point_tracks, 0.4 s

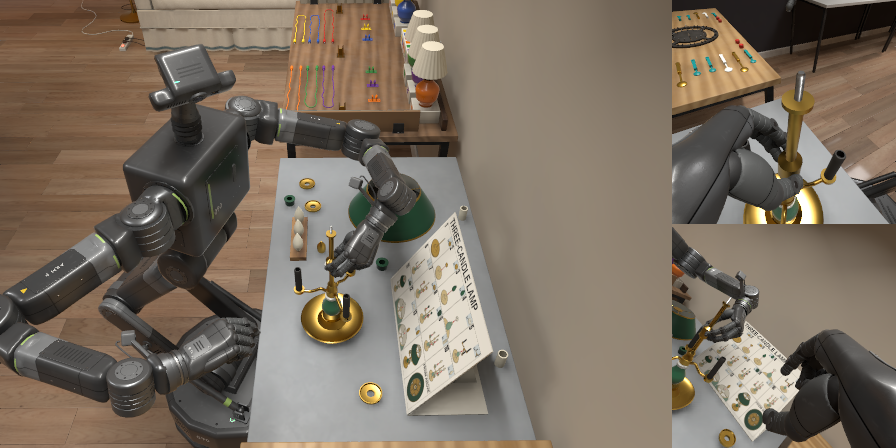R -171 225 1011, 52 28 81, 60 -79 -11, 28, tips 15 17 124, 15 76 126, 7 44 74, -10 41 66, -21 39 59. L -6 93 1303, -60 50 63, 20 -67 72, 23, tips 17 -28 125, 24 -66 125, 6 -65 125, -10 -42 56, -22 -42 51. Base. Camera 1197, 0 -73 -69
0: (197.9, 335.2, 0.914)
1: (236.8, 352.0, 1.014)
2: (251.5, 332.8, 1.008)
3: (0.015, 0.017, 0.124)
4: (0.015, 0.076, 0.126)
5: (0.007, 0.044, 0.074)
6: (-0.010, 0.041, 0.066)
7: (-0.021, 0.039, 0.059)
10: (363.6, 237.9, 1.228)
11: (334.1, 255.2, 1.319)
12: (330.6, 267.9, 1.288)
13: (0.017, -0.028, 0.125)
14: (0.024, -0.066, 0.125)
15: (0.006, -0.065, 0.125)
16: (-0.010, -0.042, 0.056)
17: (-0.022, -0.042, 0.051)
base: (0.000, 0.000, 0.000)

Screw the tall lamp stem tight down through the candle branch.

0: (198.0, 335.0, 0.914)
1: (236.8, 351.9, 1.014)
2: (251.5, 332.8, 1.008)
5: (0.007, 0.043, 0.073)
10: (363.5, 238.0, 1.228)
11: (334.7, 253.0, 1.324)
12: (329.8, 270.0, 1.283)
13: (0.016, -0.018, 0.124)
14: (0.023, -0.075, 0.125)
15: (0.006, -0.075, 0.125)
16: (-0.010, -0.041, 0.058)
17: (-0.021, -0.040, 0.053)
